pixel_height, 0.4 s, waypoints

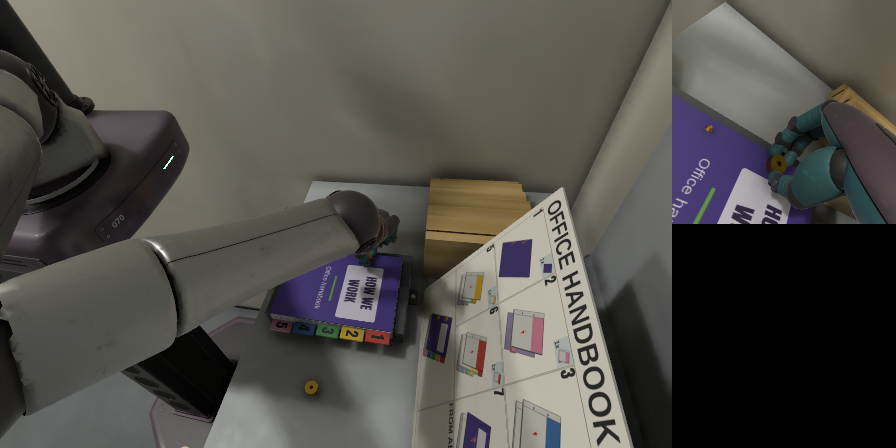R -13 525 412, -1 100 -1, 27 1 96, 11, tips 14 33 124, 24 60 125, 6 57 125, -10 43 56, -22 42 51. Base. Camera 586, -10 72 68, 99 13 0

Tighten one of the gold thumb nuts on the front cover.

R364254059501533501489t503514496i498493498m500495498r500499500l501499500 B500500500
